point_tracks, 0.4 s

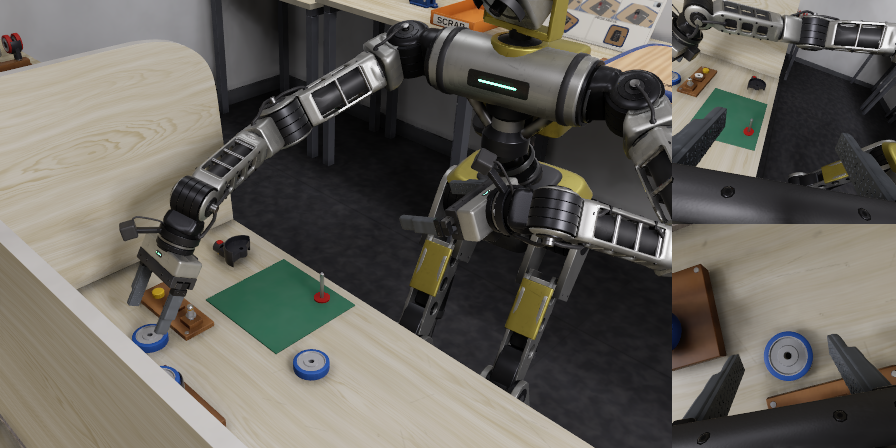R -311 147 1206, -40 90 19, -65 -42 64, 84. L 148 -30 1099, -65 -8 76, 70 -46 55, 110. Camera 835, 2 -85 -53
0: (173.3, 246.8, 1.183)
1: (163.0, 327.3, 1.172)
2: (132.8, 296.3, 1.239)
10: (497.8, 208.1, 1.008)
11: (459.0, 184.9, 1.135)
12: (405.3, 223.0, 1.064)

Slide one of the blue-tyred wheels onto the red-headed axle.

0: (175.1, 261.4, 1.200)
1: (164.6, 340.9, 1.188)
2: (134.6, 309.6, 1.255)
10: (497.7, 208.2, 1.008)
11: (458.9, 185.0, 1.135)
12: (405.3, 223.1, 1.064)
